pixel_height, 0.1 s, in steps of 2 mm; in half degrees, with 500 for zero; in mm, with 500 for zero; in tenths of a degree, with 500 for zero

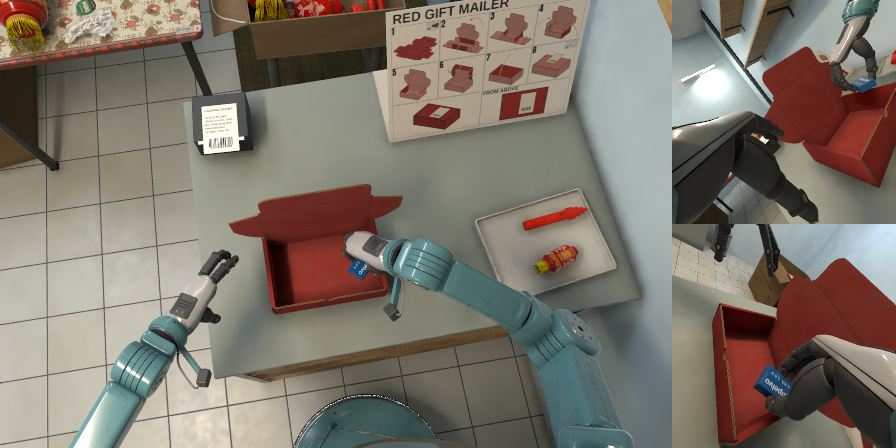R 53 1037 253, 0 100 0, -78 0 63, 29, tips 15 23 124, 22 67 125, 5 68 125. L -209 1015 197, 26 91 33, -26 40 -88, 96, tips 15 12 123, 22 -106 124, 4 -106 125. Base. Camera 1952, 0 95 30, 100 0 0

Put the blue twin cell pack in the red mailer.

R335265456501518500486t502516497i499490498m500495498 L222288469500500500500t500500500i500499500m501501500 B500500500
